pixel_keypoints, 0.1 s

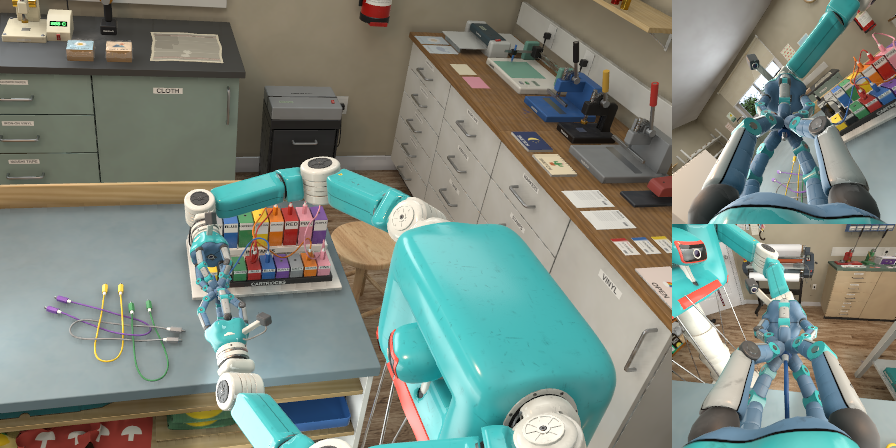R -240 124 1362, 29 74 -61, -80 54 27, 7, tips 0 -8 122, 10 0 123, 0 12 123, -10 0 123. L -233 143 1347, -28 -76 59, 94 -9 33, 10, tips 0 10 123, 9 0 123, 0 -13 120, -13 0 123. Base. Camera 1123, 12 -82 -56

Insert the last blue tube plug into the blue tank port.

R370516504384578505377585504t500524481i463501467m500463467r535501469 L395682500392603501374606499t500502500i502500500m500497500r498500500 B500500500
